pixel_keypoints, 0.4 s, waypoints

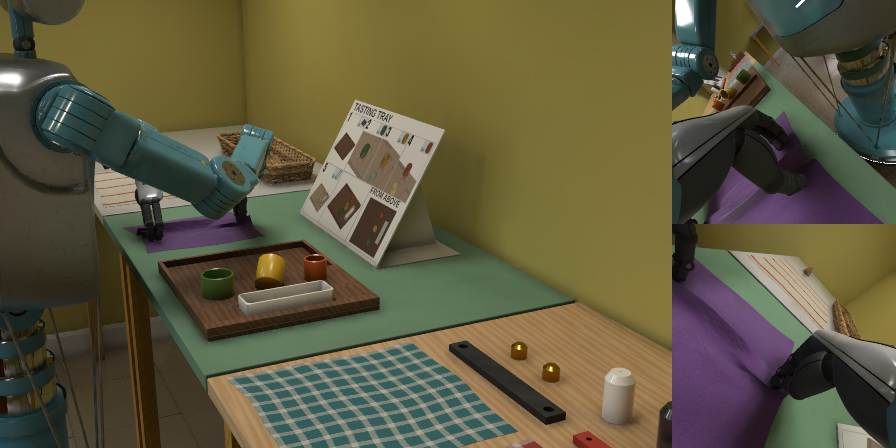R -220 -16 2026, 2 95 31, -37 -28 89, 0, tips 11 48 120, 20 41 122, 4 53 125. L -410 17 1948, 4 95 29, -37 -26 89, 51, tips 15 -11 124, 21 -78 125, 4 -75 125. Base. Camera 1400, -2 -96 -30

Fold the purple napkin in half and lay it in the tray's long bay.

R401413500t507516492i499488493m501491496 L310435501315512489317515512t502463493i499523496m500517497 B500500500
